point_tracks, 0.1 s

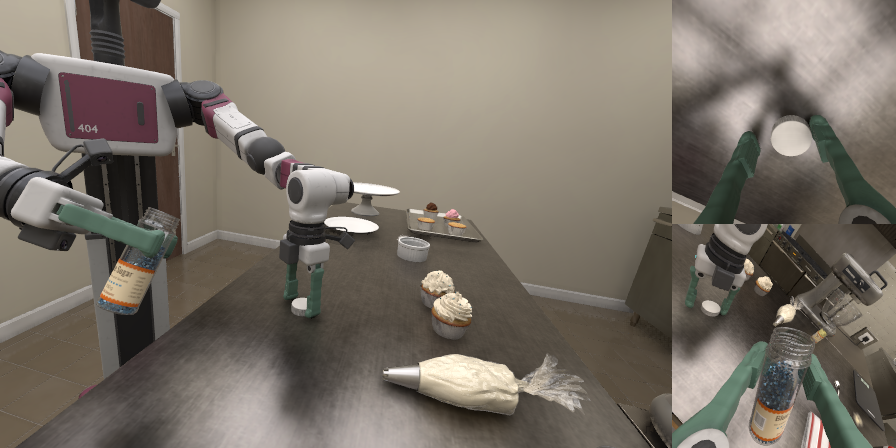R -216 22 370, 91 38 15, 21 -12 -97, 36. L -65 142 586, -9 96 27, 64 26 -72, 58. Camera 318, 10 -96 -27
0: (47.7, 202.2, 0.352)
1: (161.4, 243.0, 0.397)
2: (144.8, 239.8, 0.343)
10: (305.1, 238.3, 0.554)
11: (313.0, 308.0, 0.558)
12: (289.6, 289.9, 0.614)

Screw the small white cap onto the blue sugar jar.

0: (47.5, 201.7, 0.352)
1: (160.5, 242.4, 0.394)
2: (145.8, 239.5, 0.346)
10: (305.1, 238.1, 0.555)
11: (309.4, 305.0, 0.566)
12: (292.7, 292.1, 0.606)
